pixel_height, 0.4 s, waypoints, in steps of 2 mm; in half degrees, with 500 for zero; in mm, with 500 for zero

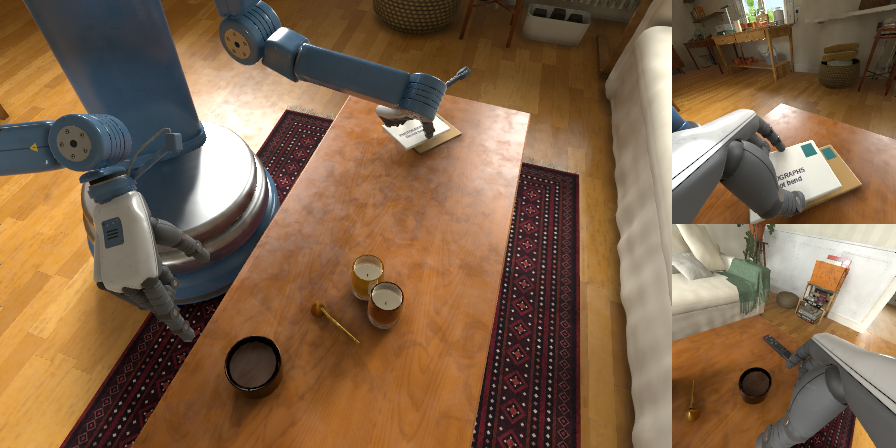R -238 632 348, 38 93 0, 2 -1 -100, 86, tips 21 -7 177, 21 139 178, 8 62 106, -14 57 94, -30 56 85. L 219 749 934, 37 89 26, 55 2 -83, 54, tips 22 -16 177, 22 -118 178, 9 -64 89, -14 -61 80, -31 -59 72. Camera 1225, 0 79 61, 100 0 0

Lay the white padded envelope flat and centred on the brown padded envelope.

R192291296500500500499t500500500i500500500m500499500r500500499l500500499 L427122227500500500485t501485499i501515499m500500500r500500500l501500500
